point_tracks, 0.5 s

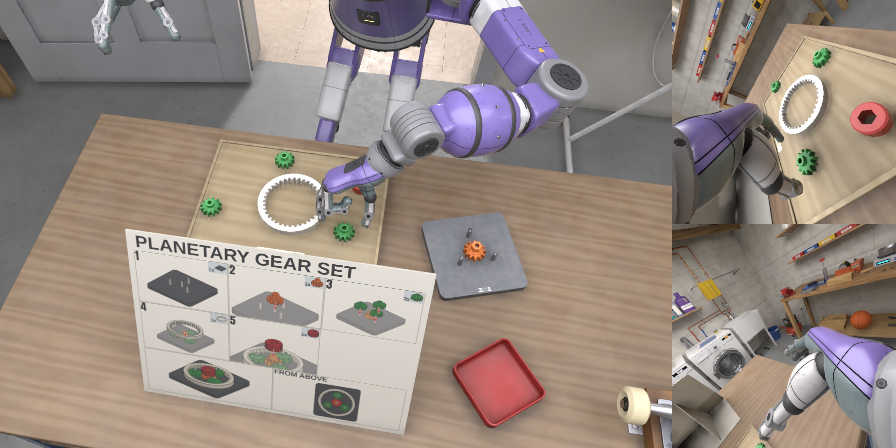R -333 -313 930, 19 98 2, -97 19 -12, 96, tips 15 -12 123, 21 106 124, 4 106 125, -13 107 122. L 14 -11 995, -6 81 59, 99 13 -8, 43, tips 15 -7 124, 15 -86 125, 6 -44 74, -10 -40 66. Base. Camera 905, 0 -52 -85
0: (123.6, -33.1, 0.927)
1: (172.6, 32.2, 0.936)
2: (102.8, 42.7, 0.923)
3: (0.015, -0.012, 0.123)
4: (0.021, 0.106, 0.124)
5: (0.004, 0.106, 0.125)
6: (-0.013, 0.107, 0.122)
10: (347.4, 158.6, 0.924)
11: (359.8, 219.1, 0.992)
12: (325.4, 214.5, 0.997)
13: (0.015, -0.007, 0.124)
14: (0.015, -0.086, 0.125)
15: (0.006, -0.044, 0.074)
16: (-0.010, -0.040, 0.066)
base: (0.000, 0.000, 0.000)

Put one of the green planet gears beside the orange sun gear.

0: (123.7, -33.3, 0.927)
1: (172.7, 32.0, 0.936)
2: (102.8, 42.6, 0.923)
10: (348.0, 165.0, 0.939)
11: (358.0, 224.0, 1.007)
12: (327.9, 219.8, 1.012)
13: (0.015, -0.012, 0.124)
14: (0.015, -0.083, 0.125)
